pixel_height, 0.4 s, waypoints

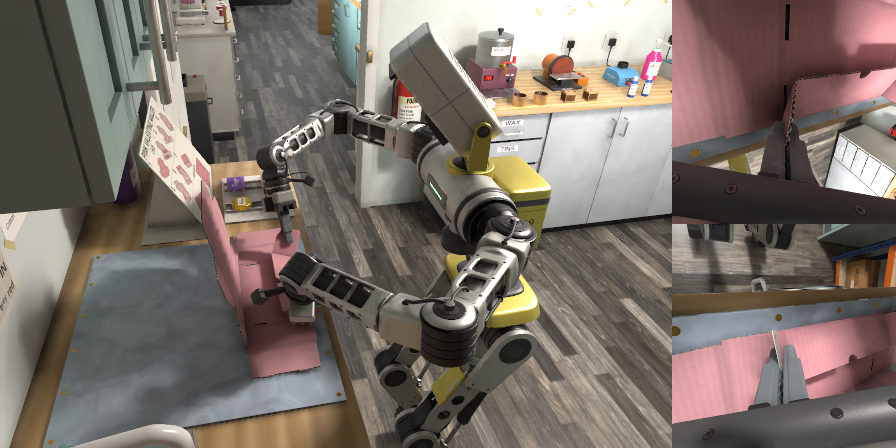R -116 788 1140, 20 87 -46, 35 -50 -79, 2. L -59 788 873, 0 87 50, 1 -50 87, 2. Base. Camera 842, 0 55 84, 100 -1 0

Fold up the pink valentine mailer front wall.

R296236048465482551498 L316312048511518561498 B500500500
